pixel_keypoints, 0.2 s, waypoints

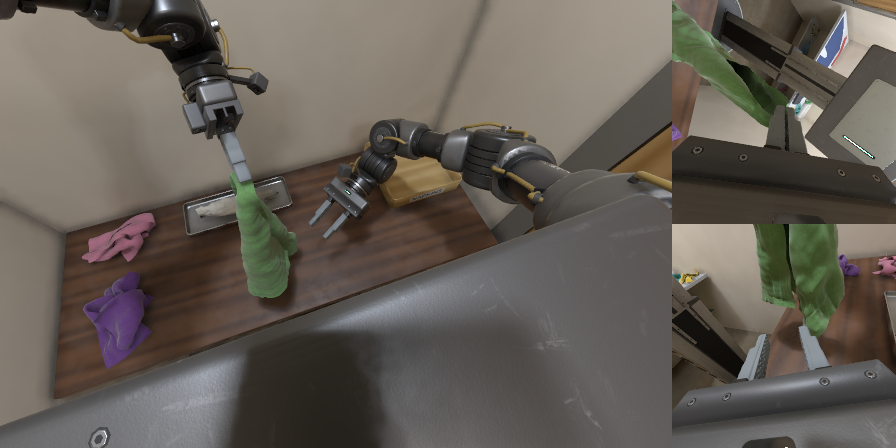R -37 10 722, -67 75 -1, -71 -63 33, 40. L -146 -77 459, 32 93 19, 43 3 -90, 2. Base. Camera 819, 0 -46 -89

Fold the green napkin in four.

R513449499492517497474496495 L384309501409426492407428503
